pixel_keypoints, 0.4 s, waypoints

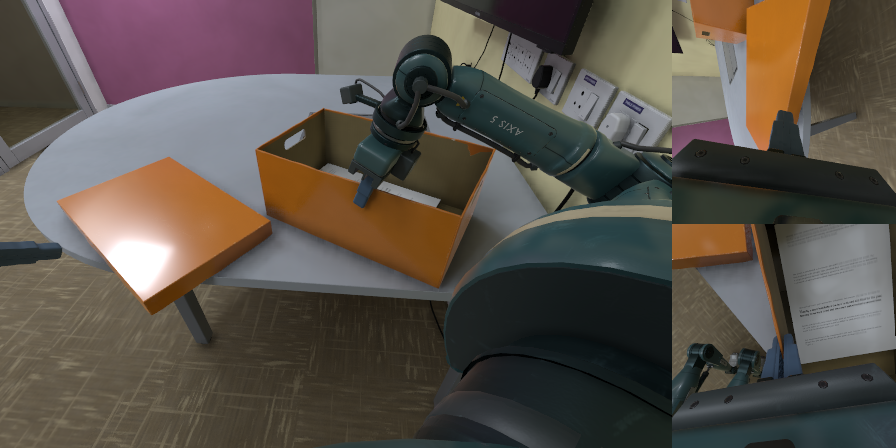R 44 -43 515, -26 62 74, 52 -56 65, 3. L -441 42 492, 50 -1 86, -41 88 25, 0. Camera 436, 0 -76 -65

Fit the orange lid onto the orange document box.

R556365497521468483532447510 L114551500214549501216529499
